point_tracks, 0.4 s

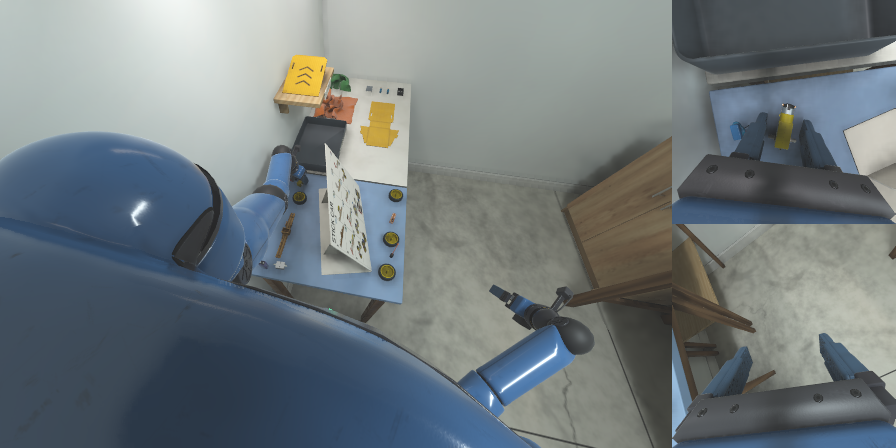R 558 239 719, 17 -4 98, 86 50 -13, 94. L -166 -211 1064, 17 22 96, 87 42 -25, 46. Base. Camera 1636, 0 -51 -86
0: (535.2, 313.8, 0.601)
1: (491.9, 287.9, 0.727)
2: (525.9, 307.1, 0.712)
10: (291.0, 166.8, 0.949)
11: (305.9, 181.1, 1.056)
12: (294.2, 176.0, 1.072)
base: (0.000, 0.000, 0.000)

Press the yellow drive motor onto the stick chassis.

0: (535.2, 313.8, 0.601)
1: (491.9, 287.8, 0.727)
2: (525.9, 307.0, 0.712)
10: (291.1, 166.9, 0.950)
11: (302.4, 179.6, 1.062)
12: (297.7, 177.6, 1.068)
